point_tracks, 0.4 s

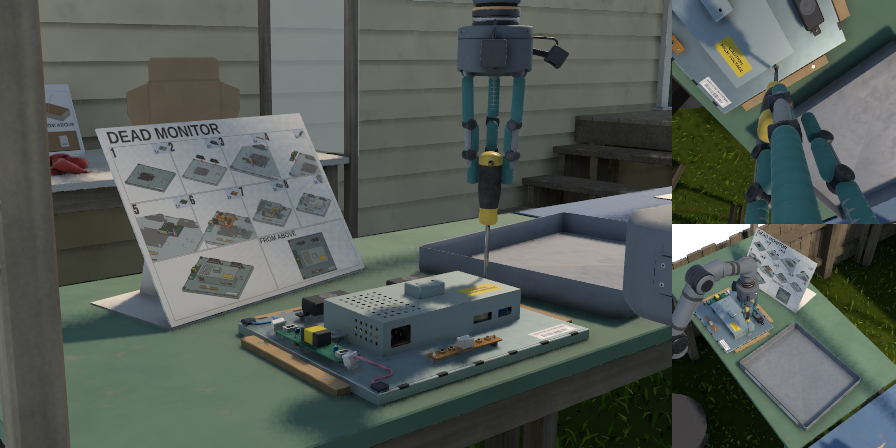R 216 -72 1143, 0 98 20, -74 -13 66, 37. Base. Camera 362, 0 -98 -20
0: (492.5, 84.2, 1.119)
1: (507.5, 173.2, 1.124)
2: (471.8, 169.6, 1.162)
base: (0.000, 0.000, 0.000)

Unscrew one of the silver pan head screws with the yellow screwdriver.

0: (482.5, 42.3, 1.089)
1: (486.0, 134.4, 1.092)
2: (466.3, 130.8, 1.135)
